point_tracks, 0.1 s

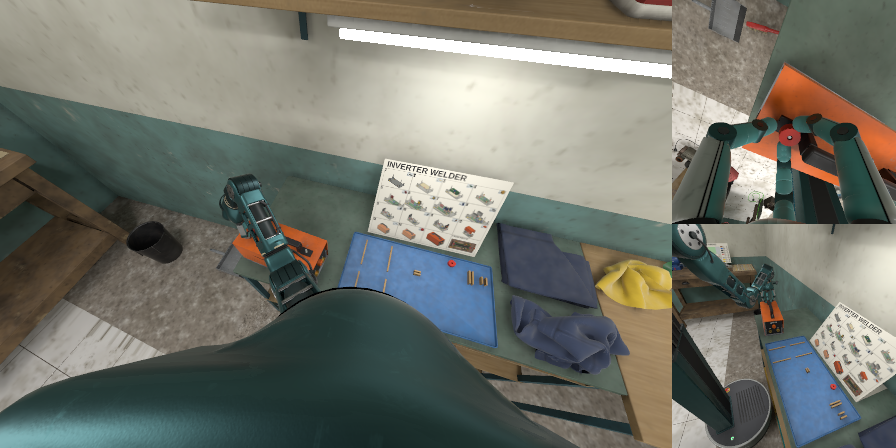R -295 13 771, 0 54 84, 92 33 -21, 25, tips 0 -19 151, 18 11 151, -20 11 152. Base. Camera 804, 0 -54 -84
0: (236.2, 205.6, 0.670)
1: (243.7, 224.6, 0.776)
2: (254.7, 228.9, 0.766)
3: (0.000, -0.019, 0.151)
4: (0.018, 0.011, 0.151)
5: (-0.020, 0.011, 0.152)
base: (0.000, 0.000, 0.000)

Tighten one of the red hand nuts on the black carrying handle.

0: (236.2, 204.9, 0.671)
1: (246.9, 224.0, 0.776)
2: (251.6, 227.7, 0.768)
3: (0.000, -0.015, 0.149)
4: (0.009, 0.006, 0.147)
5: (-0.009, 0.005, 0.147)
